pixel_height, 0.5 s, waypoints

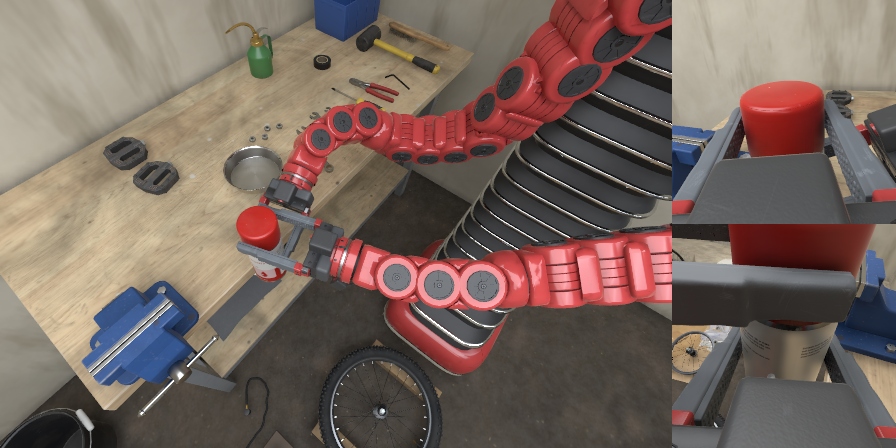R -112 519 248, -37 34 -87, -92 0 39, 65. L -113 442 258, -94 -1 33, 33 0 94, 64. Camera 654, 3 85 52, 100 -4 0

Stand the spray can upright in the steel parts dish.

R263253134500501500490 L257228212500500499516
